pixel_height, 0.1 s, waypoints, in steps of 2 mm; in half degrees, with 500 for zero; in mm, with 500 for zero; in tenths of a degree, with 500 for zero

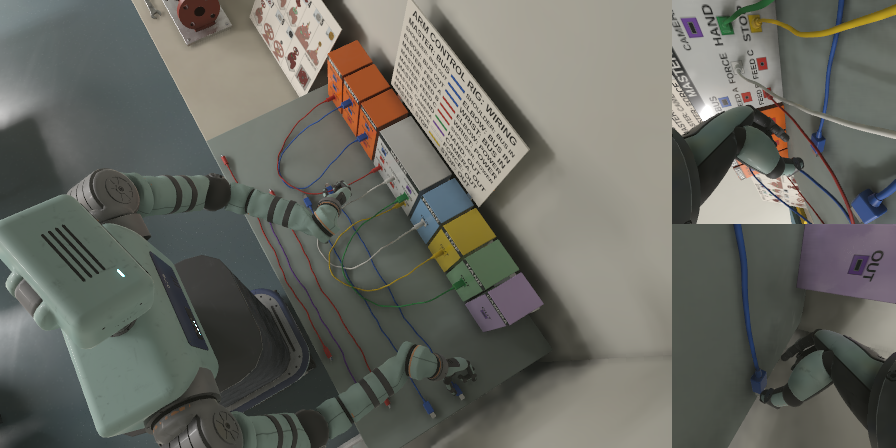R 336 1213 -27, 40 64 -65, 85 0 53, 33, tips 12 8 104, 13 70 106, 5 37 62. L -4 1187 513, -37 65 67, -88 0 -48, 17, tips 13 -18 104, 13 -60 106, 5 -36 62. Base. Camera 2058, 1 95 32, 100 -1 0

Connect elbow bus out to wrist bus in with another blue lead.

R462386431500500500499t500500500i500500500m500499499 L331186436500500501499t500500500i500500500m499500500 B500500500
